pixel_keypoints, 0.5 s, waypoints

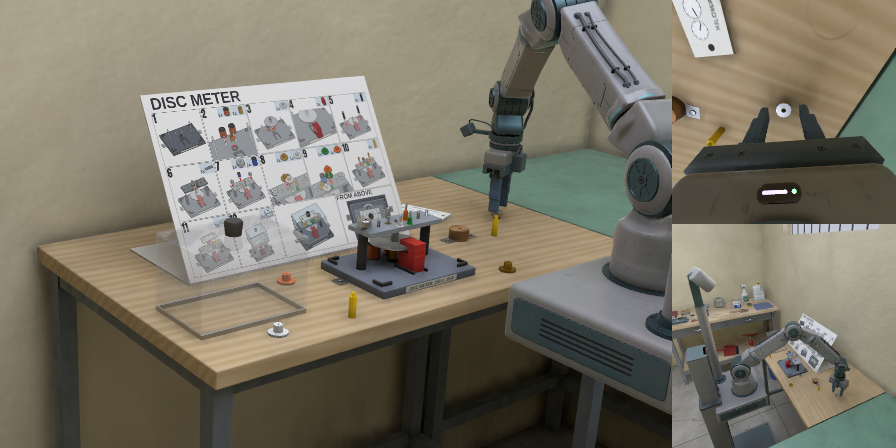R 341 -43 2120, -6 95 31, 48 -25 84, 43. Base. Camera 631, 5 -95 -31

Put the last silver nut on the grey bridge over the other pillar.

R665393501655481501665471501 B500500500
